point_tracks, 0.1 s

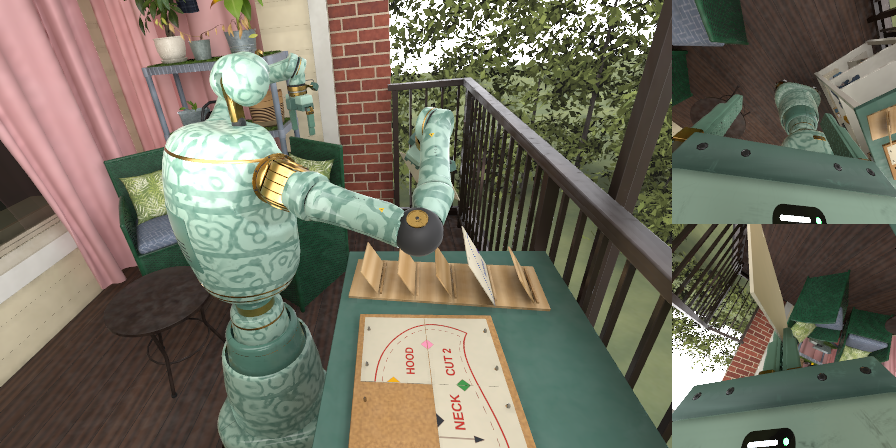R 240 -181 1035, 7 21 98, -68 72 -11, 1. L -119 -346 1323, 10 87 49, 58 35 -74, 110. Base. Camera 654, -10 -87 -49
0: (426.9, 141.4, 0.917)
1: (421.6, 156.8, 1.036)
2: (416.8, 162.0, 1.033)
10: (297.3, 93.7, 1.265)
11: (311.8, 130.9, 1.275)
12: (293.3, 125.4, 1.371)
base: (0.000, 0.000, 0.000)

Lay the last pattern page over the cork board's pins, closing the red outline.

0: (426.7, 141.3, 0.918)
1: (421.5, 156.9, 1.036)
2: (416.9, 161.8, 1.034)
10: (297.3, 93.7, 1.265)
11: (311.8, 130.9, 1.276)
12: (293.3, 125.4, 1.371)
base: (-0.007, -0.017, 0.059)
